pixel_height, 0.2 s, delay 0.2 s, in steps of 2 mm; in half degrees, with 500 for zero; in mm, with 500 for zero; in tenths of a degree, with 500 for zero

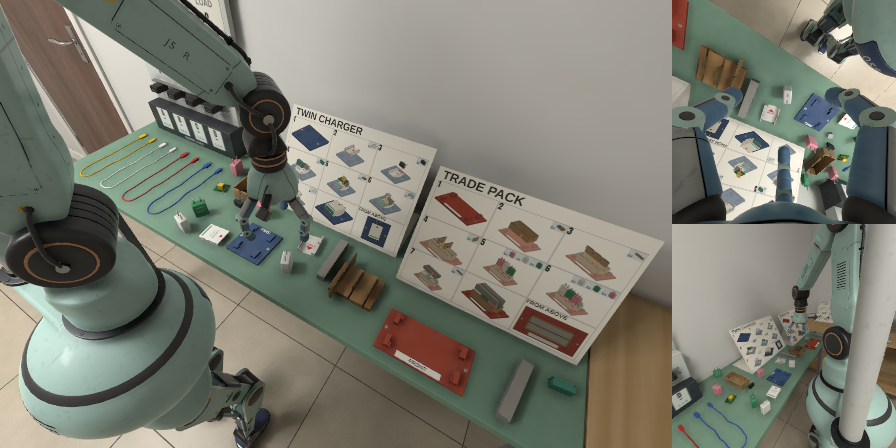R -105 476 436, 0 100 -2, -86 1 51, 102, tips 0 -60 146, 51 29 146, -51 29 146. Base. Camera 1537, 2 73 68, 100 -2 0

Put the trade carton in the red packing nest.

R267200515501499500501t500500500i501501500m499501500 B500500500
